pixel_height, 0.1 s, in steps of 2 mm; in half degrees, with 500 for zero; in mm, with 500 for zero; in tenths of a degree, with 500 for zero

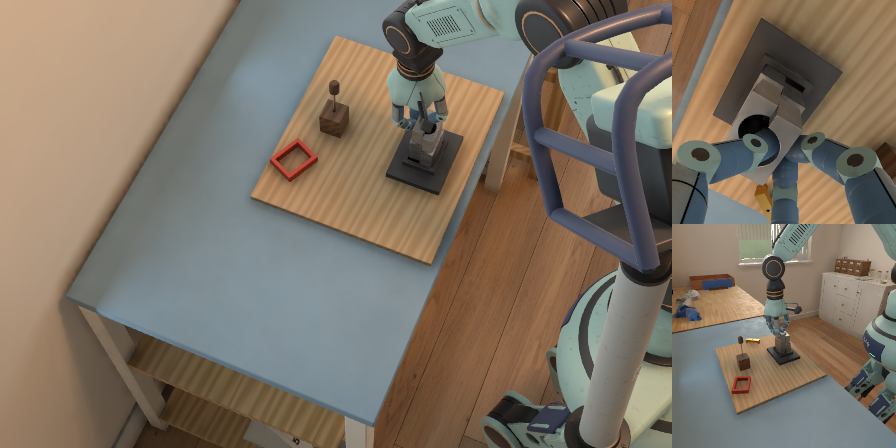R 109 1490 964, 6 100 -2, -93 6 37, 1, tips 0 -11 146, 4 5 145, -6 5 144. Base. Camera 2392, -2 89 46, 100 2 0

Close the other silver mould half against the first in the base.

R416119452500500500507t500517490i482487485m518489487
